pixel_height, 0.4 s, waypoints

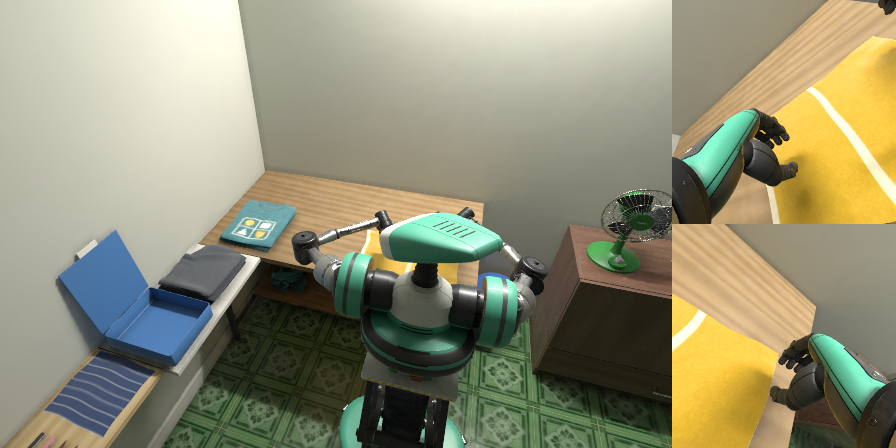R 494 1136 1336, 0 100 -1, 34 1 94, 36, tips 15 21 124, 21 72 125, 4 73 125, -13 73 122, -28 75 109. L 201 1140 1325, 0 100 -1, -28 -1 -96, 36, tips 15 -21 124, 21 -72 126, 4 -73 125, -12 -73 122, -27 -74 109. Base. Camera 1238, -2 61 79, 100 3 0

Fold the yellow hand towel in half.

R455240132502495499501t500499500i500500500m500500500r500500500l500500500 L367229128501500499499t500500500i500500500m500501500r500500500l500500500 B500500500
